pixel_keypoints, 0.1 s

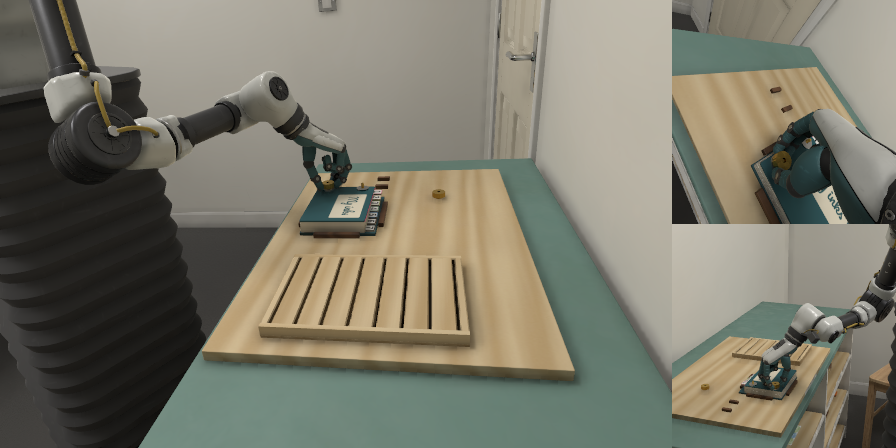R -18 -86 992, 9 90 43, 92 -23 30, 16, tips 12 31 124, 24 59 125, 6 63 125, -10 40 60, -21 41 54. Base. Camera 404, -9 -90 -43

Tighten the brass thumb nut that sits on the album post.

R485352500486437506496436492t508529489i497487495m499485493r500501498l500500498 B500500500
